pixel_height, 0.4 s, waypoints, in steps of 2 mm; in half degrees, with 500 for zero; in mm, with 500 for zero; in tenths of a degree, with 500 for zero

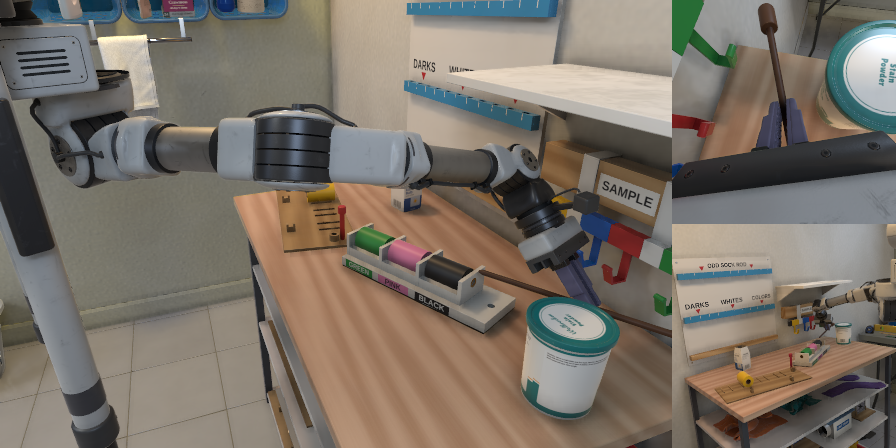R 361 406 587, 43 75 -51, -72 -5 -69, 8. Base. Camera 1307, -1 42 91, 100 3 0

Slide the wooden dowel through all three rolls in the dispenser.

R588313440496500499492
